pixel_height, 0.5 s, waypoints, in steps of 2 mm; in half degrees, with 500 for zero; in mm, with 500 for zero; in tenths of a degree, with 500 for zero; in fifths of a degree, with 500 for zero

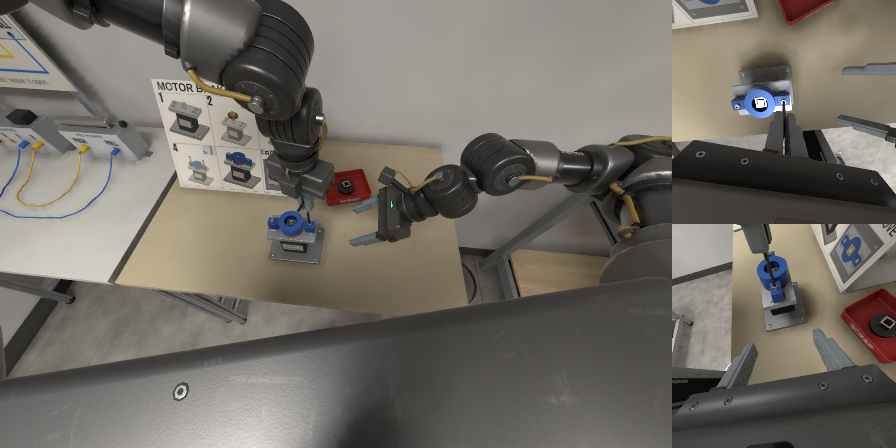R 49 474 282, -73 68 8, 11 0 99, 78. L -62 409 294, 0 100 0, 90 0 -43, 5. Base. Head -8 59. Camera 1467, 0 86 52, 100 0 0

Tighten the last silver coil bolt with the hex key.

R356224496500500500500 L306204528500633499495 B500500500
